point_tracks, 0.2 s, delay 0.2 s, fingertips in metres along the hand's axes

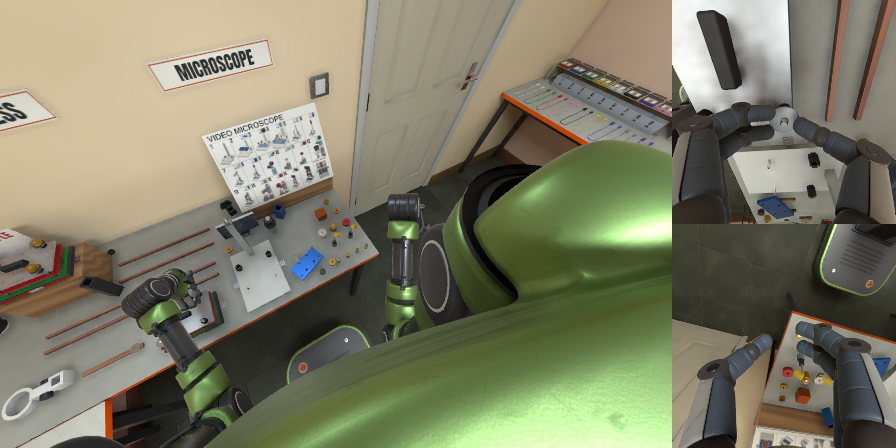R 218 27 795, 0 52 85, -63 66 -41, 26, tips 0 -22 145, 12 21 147, -12 21 146. L -487 242 779, 0 52 85, -33 -81 49, 17, tips 0 18 129, 12 -17 130, -12 -16 130. Base. Camera 879, 0 -52 -85
0: (405.4, 211.6, 0.693)
1: (399.6, 226.4, 0.804)
2: (392.9, 235.1, 0.786)
3 thumb: (0.000, -0.022, 0.145)
4 index: (0.012, 0.021, 0.147)
5 middle: (-0.012, 0.021, 0.146)
10: (173.7, 282.5, 0.677)
11: (194.8, 287.6, 0.788)
12: (195.0, 297.9, 0.770)
13 thumb: (0.000, 0.018, 0.129)
14 index: (0.012, -0.017, 0.130)
15 middle: (-0.012, -0.016, 0.130)
base: (0.000, 0.000, 0.000)

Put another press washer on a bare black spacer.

0: (405.5, 211.6, 0.693)
1: (399.6, 226.4, 0.804)
2: (392.9, 235.1, 0.786)
4 index: (0.012, 0.022, 0.146)
5 middle: (-0.012, 0.021, 0.147)
10: (175.7, 283.7, 0.685)
11: (196.3, 289.0, 0.796)
12: (196.5, 298.2, 0.779)
13 thumb: (0.000, 0.016, 0.128)
14 index: (0.012, -0.015, 0.129)
